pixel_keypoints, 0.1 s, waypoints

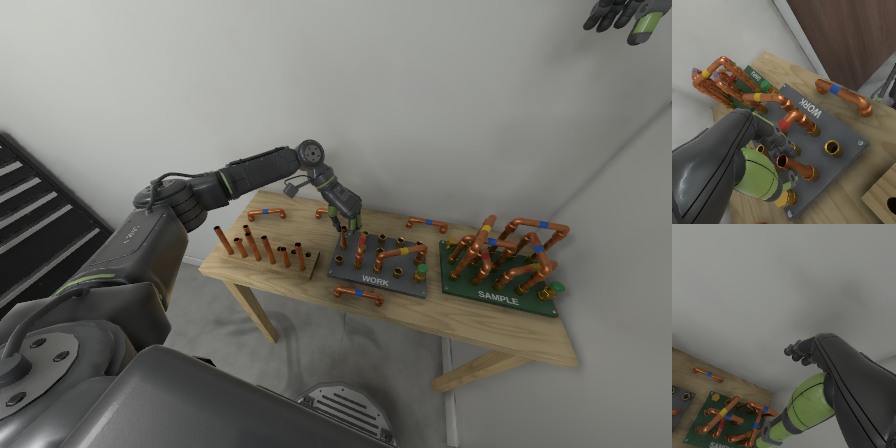R 341 -242 271, 0 68 73, 36 -69 63, 96, tips 15 -12 123, 21 106 124, 4 106 125, -13 107 122, -28 104 102. L 23 18 628, 3 69 72, -87 -34 36, 10, tips 15 -32 124, 24 -57 125, 6 -56 125, -10 -43 56, -22 -42 51. Base. Camera 559, 0 -68 -74

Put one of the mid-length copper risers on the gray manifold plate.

R887065501 L507453485500500492515509483t500510500i501488500m500487500r500501502l500501501 B500500500
